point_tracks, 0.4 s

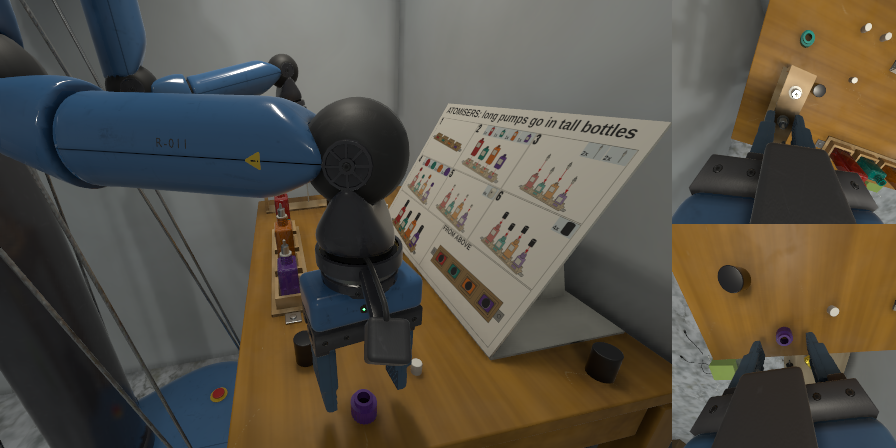R 27 154 316, 6 91 40, 95 -17 25, 61. L -83 -172 869, 20 87 45, 37 36 -86, 27. Base. Camera 315, -5 -92 -40
0: (358.4, 276.1, 0.268)
1: (322.5, 391.5, 0.306)
2: (398.7, 367.5, 0.327)
10: (292.9, 114.4, 0.815)
11: (306.8, 161.3, 0.849)
12: (301.9, 158.1, 0.889)
base: (0.000, 0.000, 0.000)

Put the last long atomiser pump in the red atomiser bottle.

0: (358.3, 276.1, 0.268)
1: (322.4, 391.6, 0.306)
2: (398.7, 367.6, 0.327)
10: (293.0, 114.8, 0.815)
11: (305.6, 160.7, 0.861)
12: (303.4, 159.3, 0.878)
